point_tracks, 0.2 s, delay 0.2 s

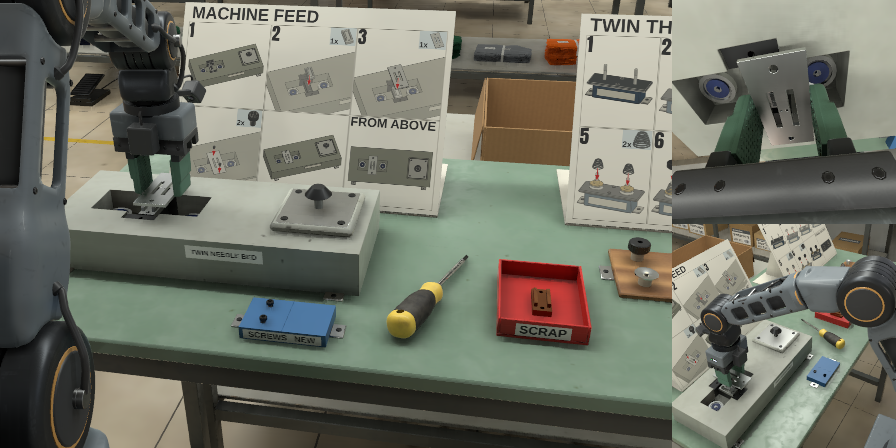R -232 -57 999, 1 88 47, 98 7 -17, 43. Base. Camera 516, -1 -88 -48
0: (149.6, 93.8, 0.943)
1: (139.1, 179.0, 1.005)
2: (183.8, 182.0, 0.994)
base: (0.000, 0.000, 0.000)

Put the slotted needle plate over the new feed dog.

0: (136.6, 101.9, 0.952)
1: (130.1, 186.0, 1.013)
2: (167.3, 188.8, 1.004)
